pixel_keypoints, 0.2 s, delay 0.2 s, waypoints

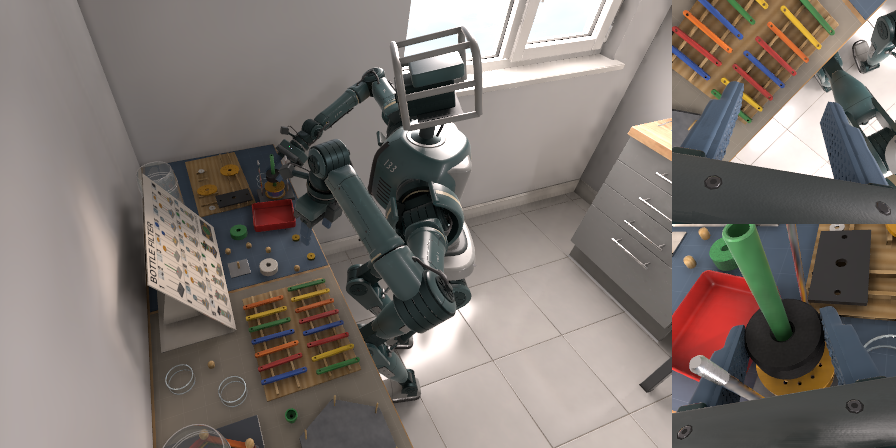R -217 -176 1454, -64 76 -7, -67 -52 53, 53. L -43 15 907, -14 64 76, 64 -52 56, 59. Base. Camera 979, 2 -72 -69

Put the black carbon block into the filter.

R460396513444439515434427511 L487452500491495498468522503 B500500500
